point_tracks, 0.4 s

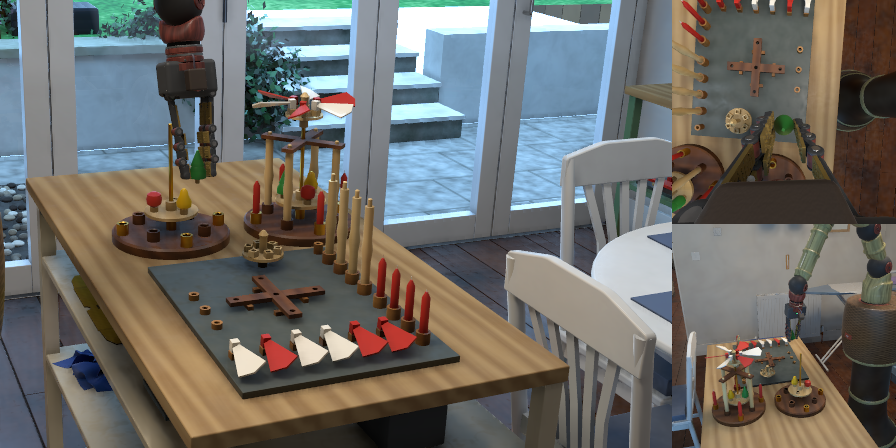R -239 -99 1860, 9 99 12, -85 14 -50, 28. Base. Camera 1561, 5 -94 -33
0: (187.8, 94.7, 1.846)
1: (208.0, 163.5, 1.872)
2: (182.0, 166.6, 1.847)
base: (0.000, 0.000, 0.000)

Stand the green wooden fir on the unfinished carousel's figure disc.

0: (178.0, 53.2, 1.932)
1: (196.6, 119.3, 1.960)
2: (174.8, 121.8, 1.935)
